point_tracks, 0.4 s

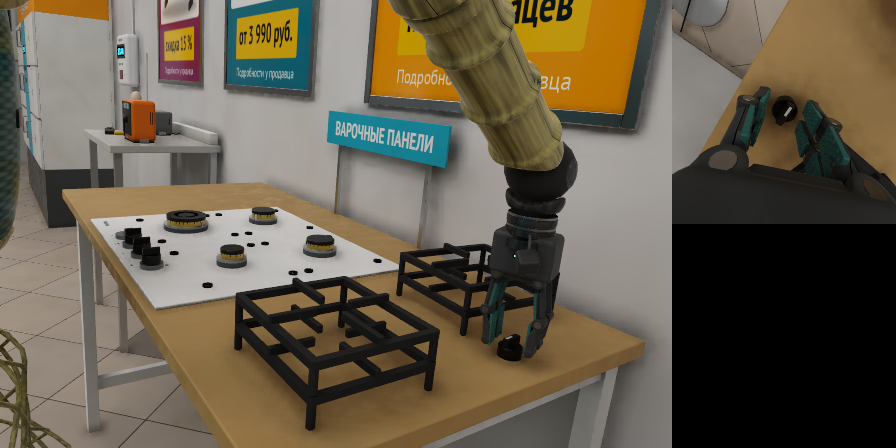R 248 152 737, -7 97 24, -80 -20 56, 45. Base. Camera 344, 7 -97 -24
0: (525.6, 250.0, 0.708)
1: (535.9, 339.6, 0.718)
2: (489.7, 325.0, 0.755)
base: (0.000, 0.000, 0.000)

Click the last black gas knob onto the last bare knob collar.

0: (524.0, 258.7, 0.711)
1: (534.4, 347.8, 0.722)
2: (488.4, 332.8, 0.758)
